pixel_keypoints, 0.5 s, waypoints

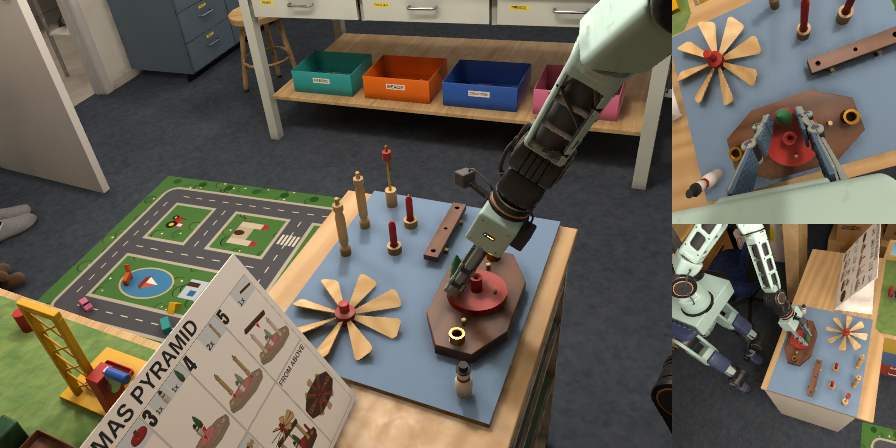R 211 87 1030, -23 63 74, 52 -57 64, 40. Camera 788, -14 -79 -60

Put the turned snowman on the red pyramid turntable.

R653477472616564475630530475
